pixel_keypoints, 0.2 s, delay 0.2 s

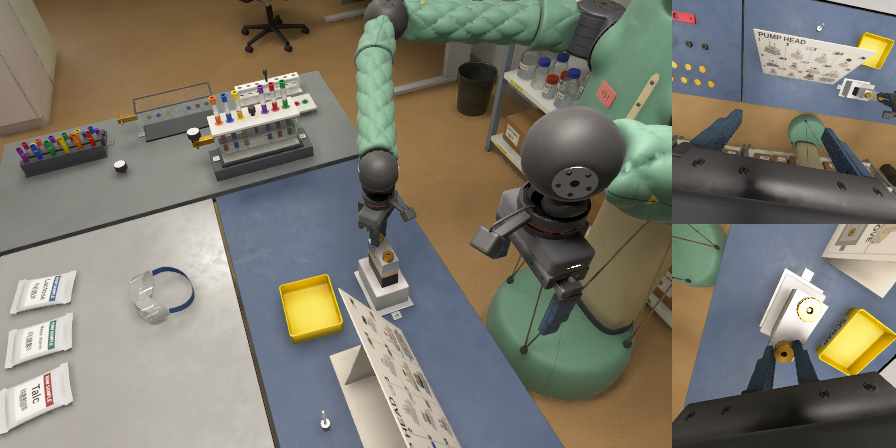R 103 31 1178, 6 68 73, -50 65 -57, 25. L 234 76 609, 7 68 73, -26 -69 67, 110. Camera 1863, -6 -68 -73

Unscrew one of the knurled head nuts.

R541465500538509500545525500 L708491500660533500713654500
